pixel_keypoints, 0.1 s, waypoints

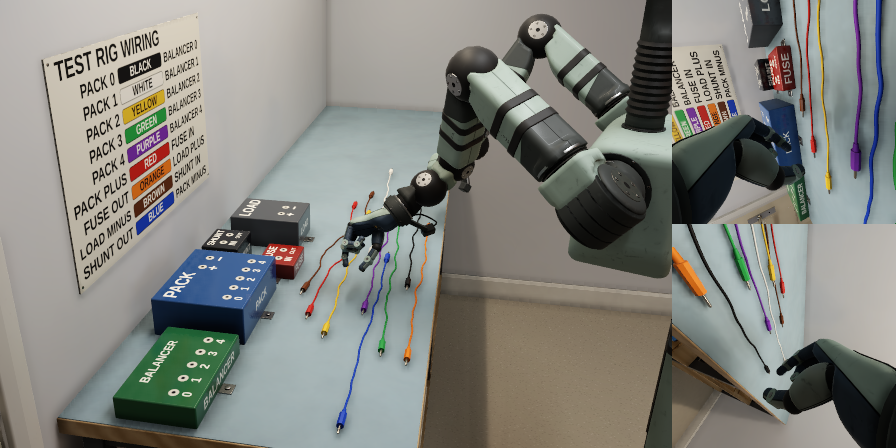R 275 -108 1729, 32 44 84, -88 -20 44, 12, tips 13 22 104, 13 57 105, 5 36 63, -8 34 56. L 36 76 1313, -34 90 -29, 88 19 -44, 12, tips 13 -22 104, 13 -57 105, 6 -37 62, -9 -34 55. Base. Camera 678, 1 -92 -40

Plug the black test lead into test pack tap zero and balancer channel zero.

R601407511617443510603439512t500500500i500501500m500500500r499500500 L536484504525570503507564505t500500500i500500500m500500500r500500501
